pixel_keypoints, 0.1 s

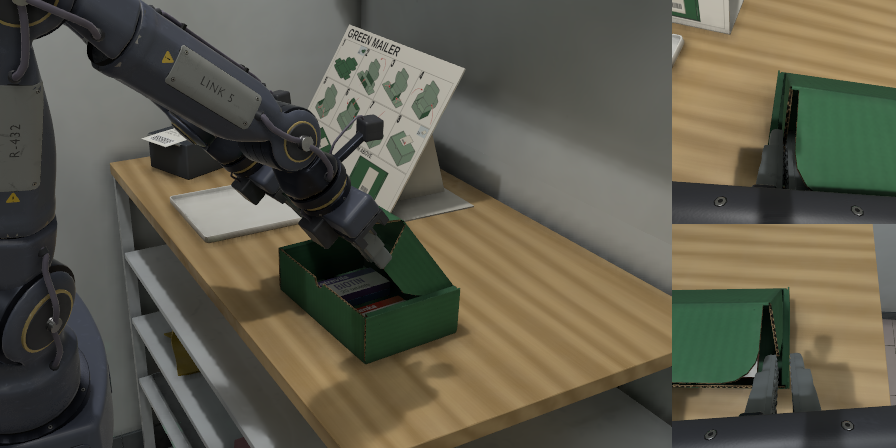R 48 36 1013, 48 58 66, 59 34 -73, 11. L -47 -21 1203, 55 55 63, 56 32 -77, 2. Base. Camera 1411, 0 -91 -42

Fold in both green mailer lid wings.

R502446478531535482551547484 L416404500470480502464474499 B500500500
